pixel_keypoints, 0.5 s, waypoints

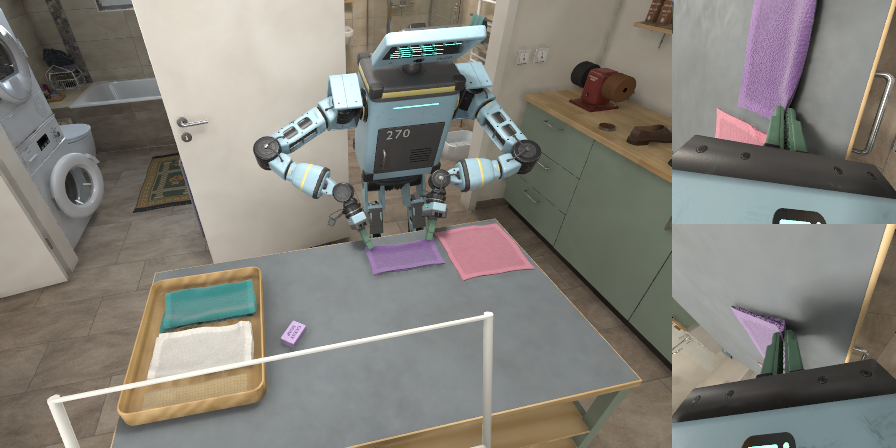R 117 77 1362, 43 90 3, -12 2 99, 5. L 332 47 1385, -18 98 -4, -11 2 99, 4. Base. Camera 910, -4 -80 -60

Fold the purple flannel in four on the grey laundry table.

R517485500533531496531531504 L597469500589518505593518495 B500500500
